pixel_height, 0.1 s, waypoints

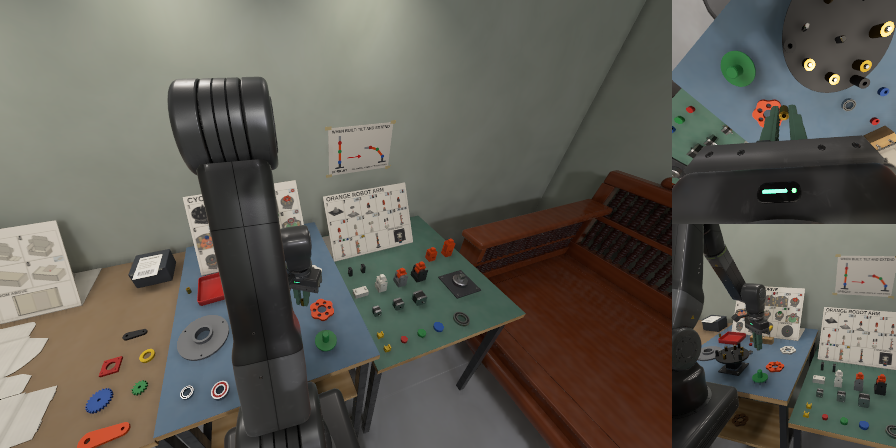R -98 627 487, 0 100 1, -98 -1 21, 13. Base. Camera 740, 0 58 81, 100 0 0

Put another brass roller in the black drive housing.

R285312136499517500487 B500500500
